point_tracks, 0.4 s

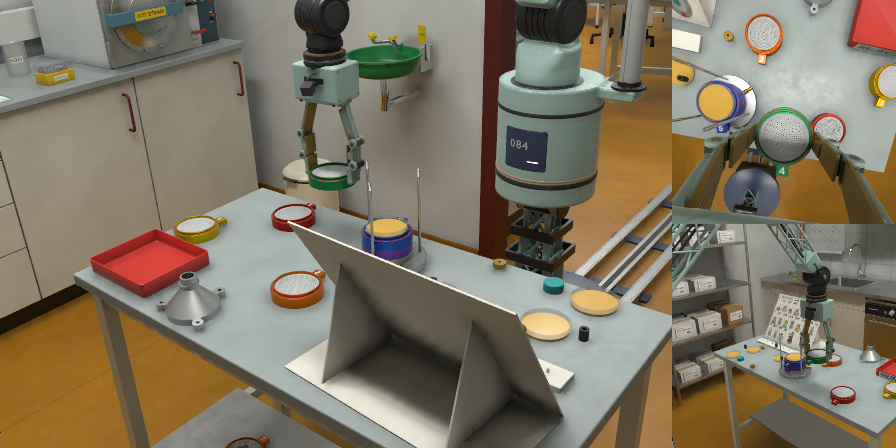R -9 -123 1597, 6 90 43, -78 -23 58, 107. Base. Camera 756, -6 -90 -44
0: (327.6, 116.1, 1.545)
1: (353.7, 173.3, 1.560)
2: (309.3, 163.0, 1.633)
base: (0.000, 0.000, 0.000)

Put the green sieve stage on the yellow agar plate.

0: (337.6, 75.0, 1.469)
1: (364.4, 135.0, 1.487)
2: (318.9, 126.7, 1.556)
